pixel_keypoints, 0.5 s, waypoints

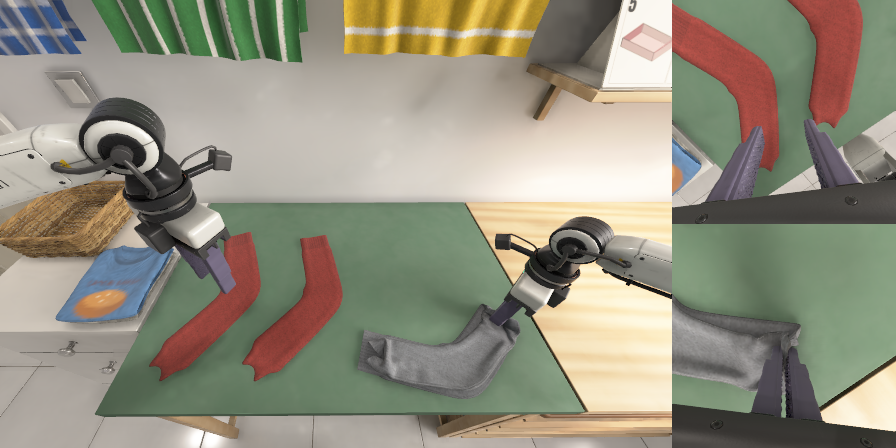R 372 213 561, -4 73 68, 75 -43 50, 5. L -214 94 433, 0 71 71, 87 35 -34, 49. Base. Head 0 45. Camera 1342, 0 -71 -71

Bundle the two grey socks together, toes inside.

R691597482659642491663635484 L350508500393590500366565500 E499499
